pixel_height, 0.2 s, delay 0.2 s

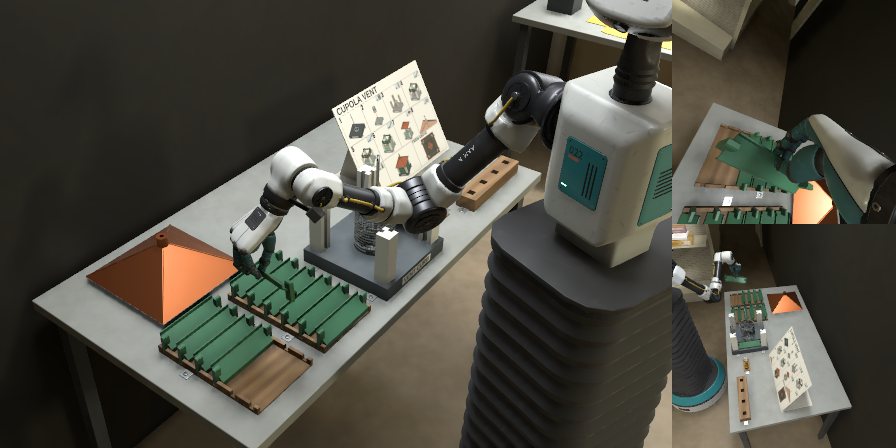R -147 957 1177, 1 99 13, -82 8 -57, 0, tips 15 39 124, 24 52 126, 6 54 125, -10 43 55, -22 42 51. Base. Camera 1222, 0 58 81, 100 -1 0

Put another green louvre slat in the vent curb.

R257268265500500500500t501512496i498494498m499496498r500500500l501499501 B468473500
